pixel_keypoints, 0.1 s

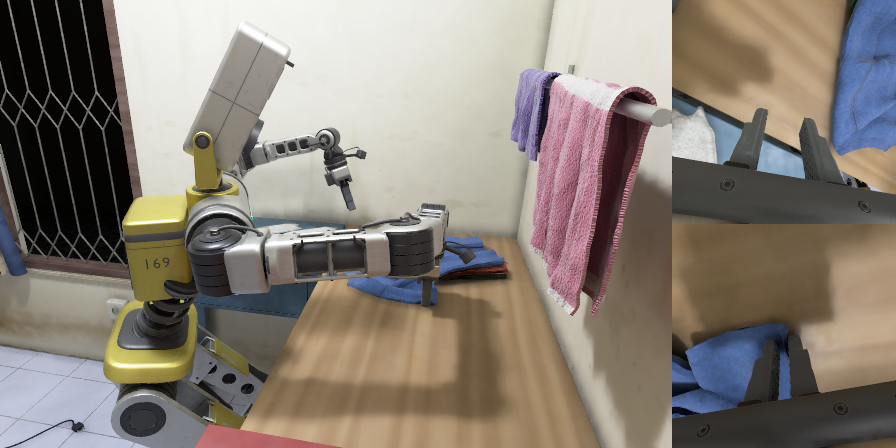R 212 177 1081, 1 91 41, -21 40 -89, 11. L 44 -56 1380, 32 93 19, 11 17 -98, 33. Base. Camera 563, 1 -93 -36

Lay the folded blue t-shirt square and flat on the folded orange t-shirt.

R592542503588605500588614506 L501414500 B500500500
